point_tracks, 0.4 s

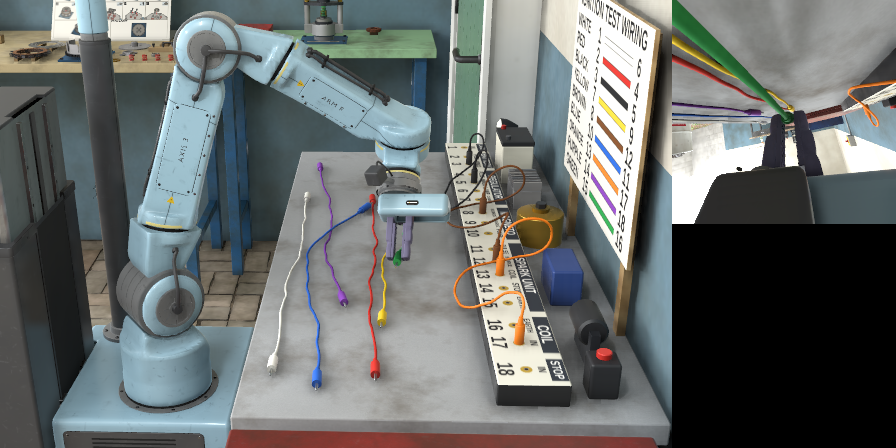R 88 41 1345, -9 93 -35, 97 1 -23, 10. Base. Camera 597, -1 -93 -38
0: (398.9, 176.9, 1.387)
1: (383.8, 250.4, 1.348)
2: (404.0, 250.7, 1.341)
base: (0.000, 0.000, 0.000)

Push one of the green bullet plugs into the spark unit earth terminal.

0: (399.4, 150.1, 1.342)
1: (391.1, 229.8, 1.324)
2: (403.7, 229.2, 1.315)
